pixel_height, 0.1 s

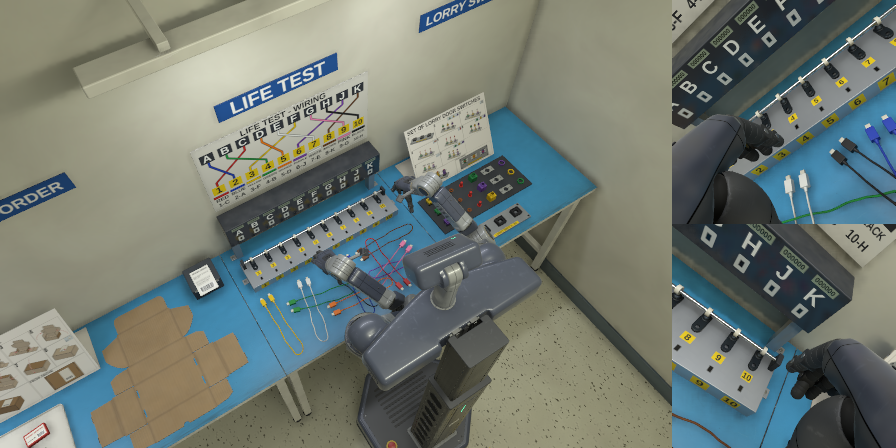R 182 1625 1154, 0 100 0, -52 0 85, 90, tips 15 -12 123, 18 105 124, 4 80 122, -13 89 122, -28 96 106. L -93 1644 867, 0 100 0, 52 0 -85, 96, tips 15 12 123, 21 -106 124, 4 -106 125, -13 -107 122, -28 -104 102. Base. Camera 1855, -4 84 54, 100 5 0

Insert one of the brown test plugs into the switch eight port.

R402198230500500500481i498500500m502464454r502451448l507442466 L330268211500500500500 B500500500
